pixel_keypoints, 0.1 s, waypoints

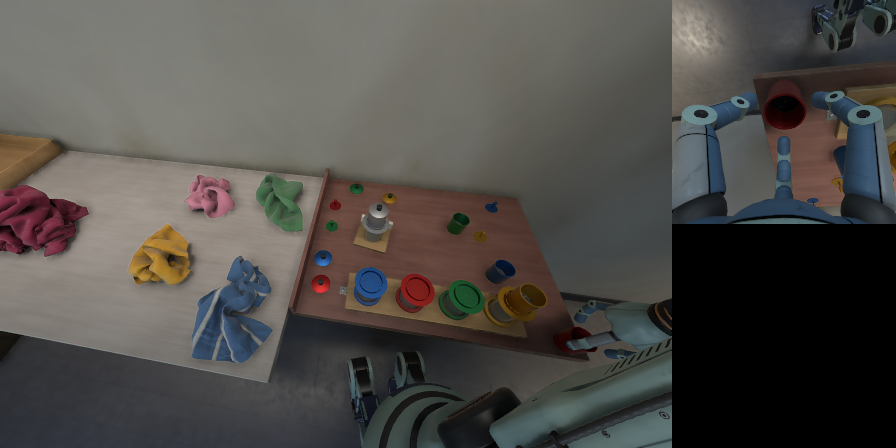R 570 257 504, -1 60 80, -72 -56 41, 68, tips 0 -42 147, 37 21 147, -37 21 146. Base. Camera 1426, 0 -60 -80

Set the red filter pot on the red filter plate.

R804651518768690518726650511t500503500i498499500m502499500 B500500500
